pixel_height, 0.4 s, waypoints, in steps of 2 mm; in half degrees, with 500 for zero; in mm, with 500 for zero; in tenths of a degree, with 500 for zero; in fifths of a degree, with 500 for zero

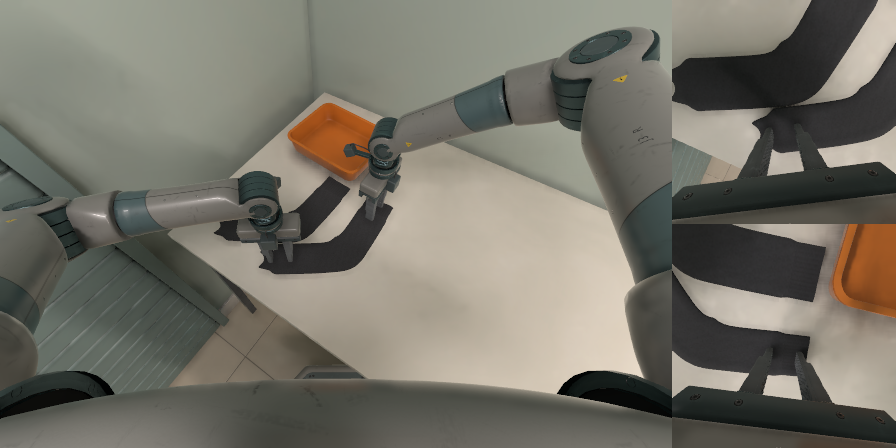R 109 703 484, 0 100 0, 55 0 83, 42. L -143 702 337, 0 100 0, 100 0 4, 39. Base. Head 0 58. Camera 1520, 0 85 53, 100 0 0

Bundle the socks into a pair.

R373209407500500500497 L279256407500500500500 B500500500
